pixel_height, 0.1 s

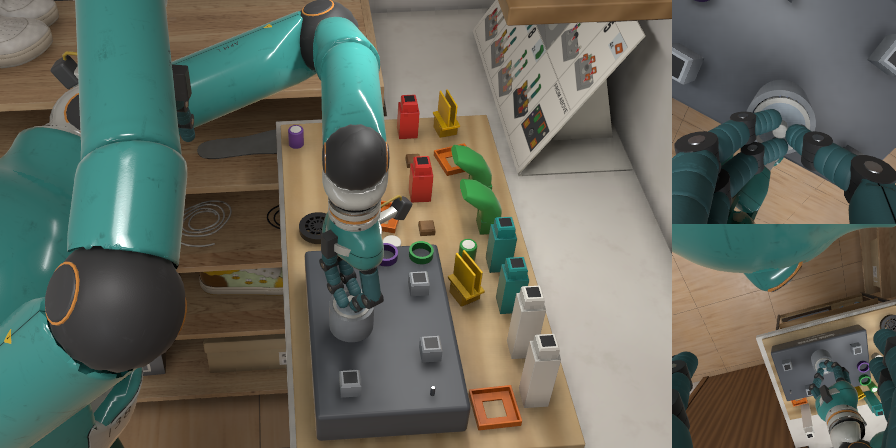R -181 629 699, 0 100 0, 14 0 99, 126, tips 0 -75 146, 12 74 147, -12 74 147. L 18 898 767, -1 100 1, 55 1 -83, 0, tips 0 10 145, 12 -10 147, -12 -4 146. Base. Camera 1030, 0 71 71, 100 0 0

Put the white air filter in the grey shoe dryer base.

R157174401 L351297129t500497499i500503499m500501500
